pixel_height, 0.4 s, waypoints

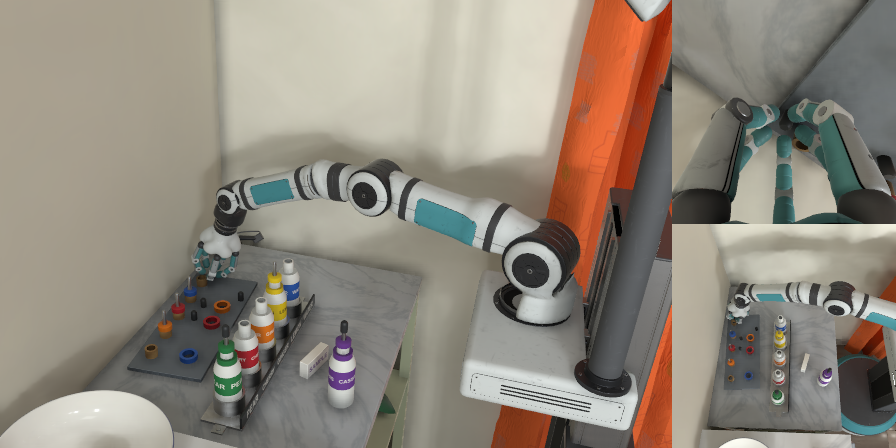R -293 957 1546, -30 93 19, -54 0 -84, 26, tips 0 -22 147, 20 -6 147, 13 17 146, -12 17 147, -21 -7 146. Base. Camera 995, 2 46 89, 100 -4 0

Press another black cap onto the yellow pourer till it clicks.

R211271030500500500484t500508500i492503500m495494500r506492500l507502500 B500500500
